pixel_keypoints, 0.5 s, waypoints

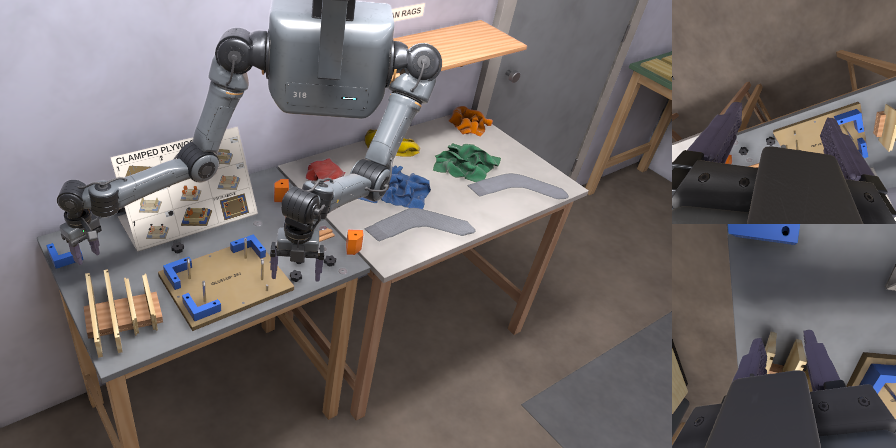R -711 86 1842, -8 77 64, 64 -45 62, 45. L -97 118 1563, -9 77 64, -100 -6 -6, 94. Base. Camera 1420, 8 -76 -64

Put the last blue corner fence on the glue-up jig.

R234485511229533519253532503 L462516500 B500500500
